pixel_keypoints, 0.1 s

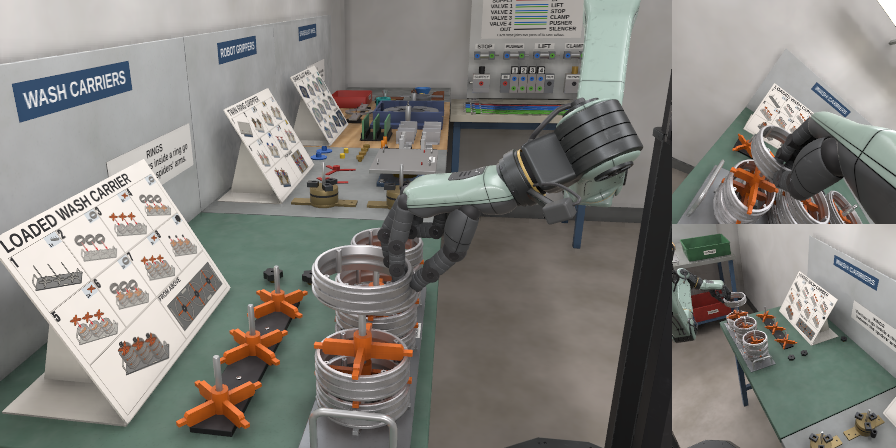R 90 61 749, -30 85 44, -89 -41 19, 2, tips 19 45 148, 31 64 150, 7 67 150, -14 51 67. Base. Camera 543, -2 -94 -35

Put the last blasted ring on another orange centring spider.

R607452504578583503565574502t503521493i496486494m500488493r500499501 B500500500
